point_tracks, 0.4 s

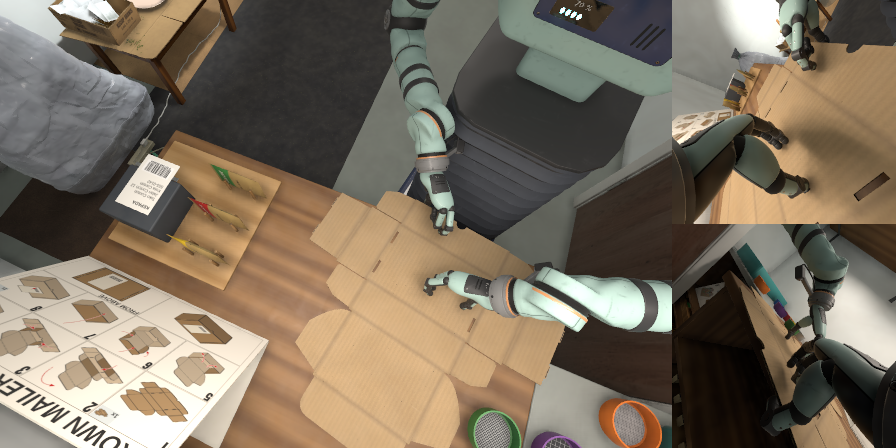R 209 0 703, -2 70 71, 18 71 -69, 29, tips 13 10 91, 13 68 91, 5 37 62. L 215 139 633, -11 51 85, 87 46 -16, 52, tips 12 -7 105, 17 -70 106, 4 -72 105. Base. Camera 662, -2 -34 -94
0: (448.2, 177.9, 0.617)
1: (429.0, 214.9, 0.720)
2: (437.8, 231.3, 0.686)
3: (0.013, 0.010, 0.091)
4: (0.013, 0.068, 0.091)
5: (0.005, 0.037, 0.062)
10: (477.1, 271.6, 0.530)
11: (464.8, 304.9, 0.627)
12: (430.1, 286.3, 0.638)
13: (0.012, -0.007, 0.105)
14: (0.017, -0.070, 0.106)
15: (0.004, -0.072, 0.105)
base: (0.000, 0.000, 0.000)

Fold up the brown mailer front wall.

0: (452.6, 177.1, 0.568)
1: (430.1, 213.5, 0.675)
2: (439.1, 232.2, 0.643)
4: (0.013, 0.068, 0.092)
10: (473.9, 273.8, 0.543)
11: (463.7, 306.4, 0.639)
12: (429.0, 287.9, 0.652)
13: (0.014, -0.008, 0.105)
14: (0.022, -0.076, 0.106)
